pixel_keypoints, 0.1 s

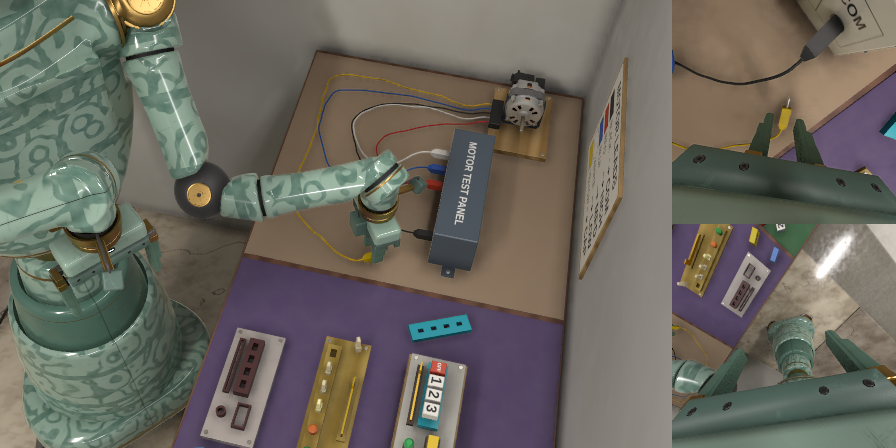R -299 81 1125, -2 58 81, -79 48 -37, 110. L 69 45 1516, -2 58 82, 33 77 -54, 29. Base. Camera 2086, 2 -59 -81

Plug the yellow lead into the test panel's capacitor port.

R262512500 L540485511541558510532527510 B500500500
